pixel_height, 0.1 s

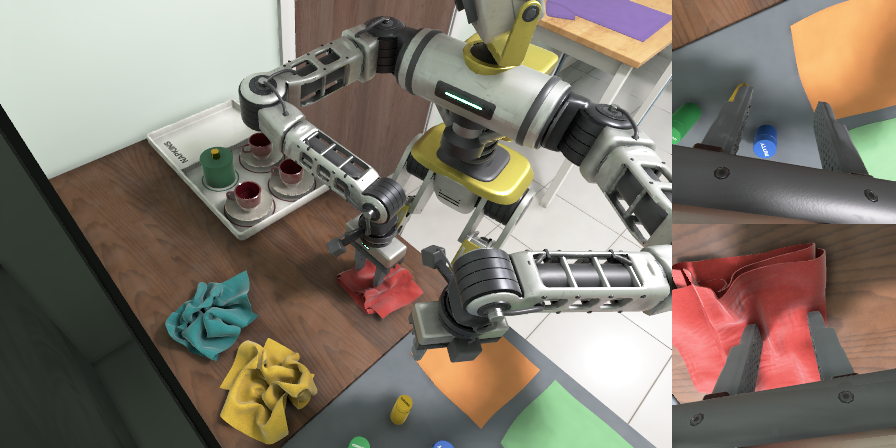R 104 736 500, 0 100 0, -67 1 74, 40. L 181 607 281, -1 100 8, 99 0 13, 52. Base. Camera 750, 4 76 65, 100 -5 0

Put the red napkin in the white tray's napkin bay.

R367270013500500500494 L437348143 B500500500
